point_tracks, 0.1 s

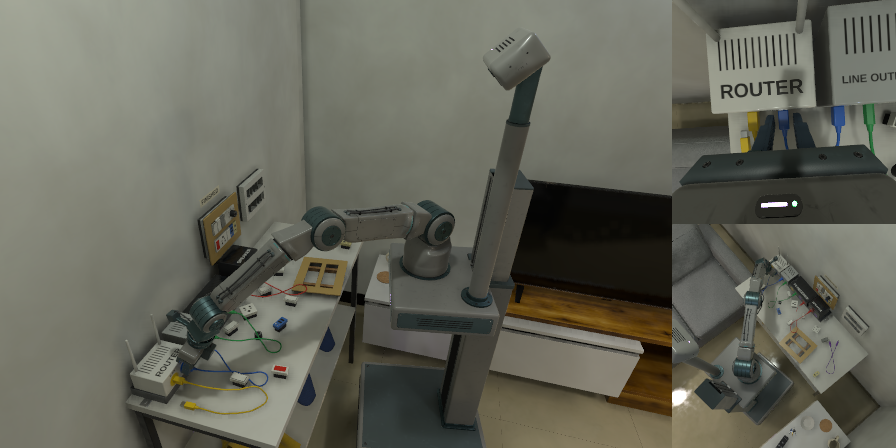R -398 385 1117, -39 75 54, 26 -47 84, 26. Camera 961, 1 -86 -51
0: (198.3, 338.1, 1.052)
1: (184.1, 370.8, 1.097)
2: (193.4, 358.0, 1.136)

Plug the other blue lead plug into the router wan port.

0: (202.0, 337.0, 1.043)
1: (187.5, 370.0, 1.088)
2: (196.8, 357.1, 1.127)
